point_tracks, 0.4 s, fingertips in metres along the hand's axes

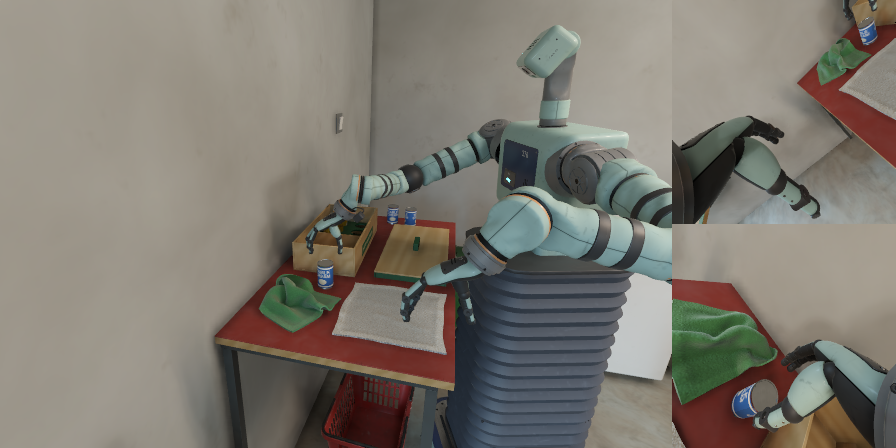R -30 74 1091, 1 94 34, -99 -3 10, 69, tips 13 -1 104, 18 80 105, 4 80 105. L 165 148 620, 0 94 34, 98 6 -18, 81, tips 13 10 103, 18 -89 104, 3 -90 105. Base. Camera 564, 0 -94 -34
0: (323.8, 208.8, 1.050)
1: (340.1, 249.7, 1.087)
2: (309.1, 248.6, 1.096)
3 thumb: (0.013, -0.001, 0.104)
4 index: (0.018, 0.080, 0.105)
5 middle: (0.004, 0.080, 0.105)
10: (444.6, 246.1, 0.579)
11: (470.1, 317.8, 0.611)
12: (405.8, 311.4, 0.629)
13 thumb: (0.013, 0.010, 0.103)
14 index: (0.018, -0.089, 0.104)
15 middle: (0.003, -0.090, 0.105)
base: (0.000, 0.000, 0.000)

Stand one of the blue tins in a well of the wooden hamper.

0: (323.8, 220.6, 1.070)
1: (339.4, 260.6, 1.106)
2: (308.9, 259.1, 1.115)
5 middle: (0.004, 0.081, 0.105)
10: (444.6, 246.1, 0.579)
11: (470.1, 317.8, 0.612)
12: (405.8, 311.4, 0.629)
